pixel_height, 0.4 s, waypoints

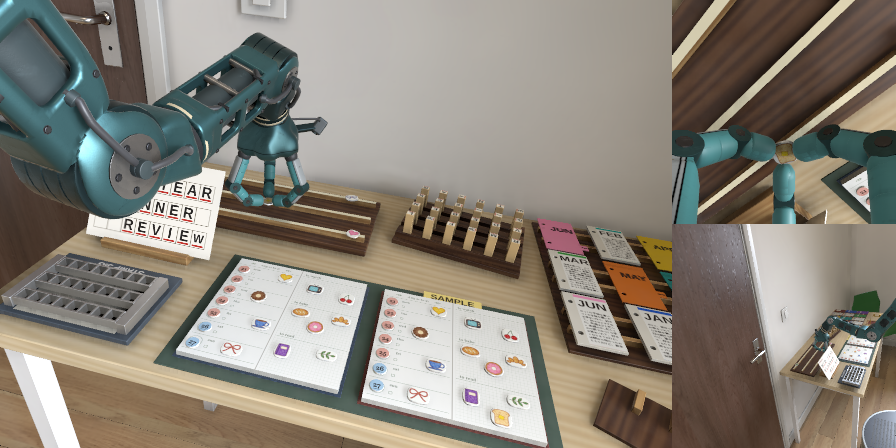R -81 363 656, 0 100 0, 8 0 -100, 18, tips 0 -17 136, 15 9 135, -15 9 136. Base. Camera 410, 4 51 86, 100 -8 0

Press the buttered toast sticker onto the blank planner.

R297228048500490500485t500501499i497498499m503498498 B500500500
